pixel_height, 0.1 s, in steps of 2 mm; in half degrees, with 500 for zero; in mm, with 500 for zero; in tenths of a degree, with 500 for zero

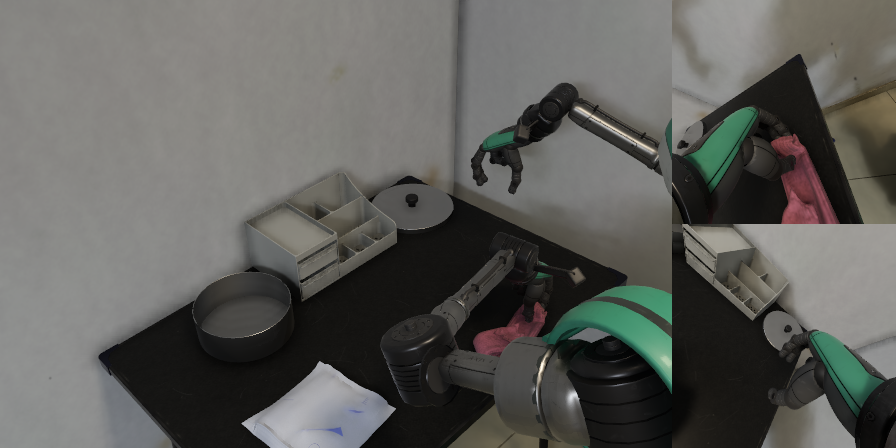R 271 770 1208, 0 100 -2, -77 2 64, 52, tips 15 13 124, 24 80 125, 6 80 125, -10 40 66, -21 39 59. L 310 926 994, -2 100 -4, -56 -4 -83, 22, tips 15 -27 124, 24 -65 126, 6 -64 125, -10 -40 66, -21 -39 59. Base. Camera 1679, -4 57 82, 100 7 0

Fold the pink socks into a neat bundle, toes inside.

R496182455t500500500i500501500m500500500r500500500l500500499 L531312375499500500494t500498501i500505500m500505500r500500500l500500500 B500500500
